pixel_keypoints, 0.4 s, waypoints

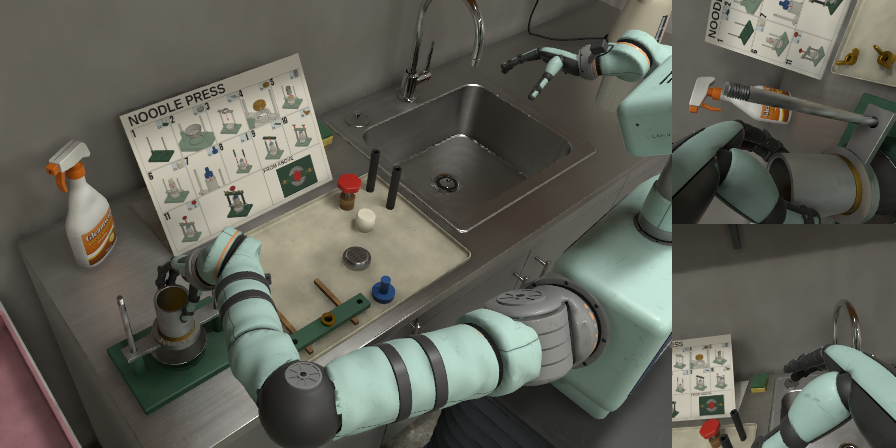R 357 -279 1233, -80 56 20, -34 -71 62, 81, tips 13 -10 103, 18 89 104, 3 90 105. L -263 126 1035, -41 79 47, 57 62 -55, 53, tips 13 -5 105, 18 -70 105, 3 -71 105. Base. Camera 996, 8 -70 -71

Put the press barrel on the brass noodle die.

R734228500 L363505477351618476329567481t500506500i500493500m500493500 B500500500
